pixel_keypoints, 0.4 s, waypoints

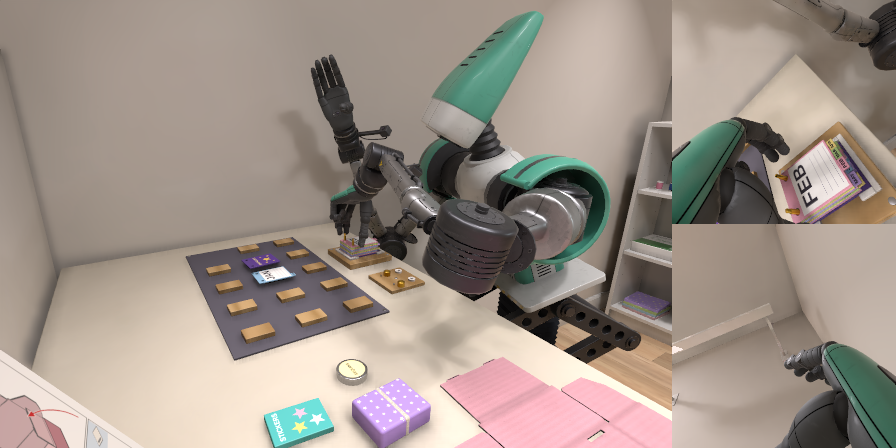R 0 -317 887, -15 -9 -98, -26 -96 13, 96, tips 15 -12 123, 21 106 124, 4 106 125, -13 107 122, -28 104 102. L 37 26 921, -11 95 28, 46 29 -84, 71, tips 15 -3 124, 23 -89 125, 7 -90 125, -10 -40 65, -21 -39 59. Base. Camera 362, -1 -95 -31

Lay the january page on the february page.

R506320500506325501493255500t500500500i500500500m500500500r500500500l500500500 L505430465510519461490498471t500500500i500500500m500500500r500500500l499500499 B500500500
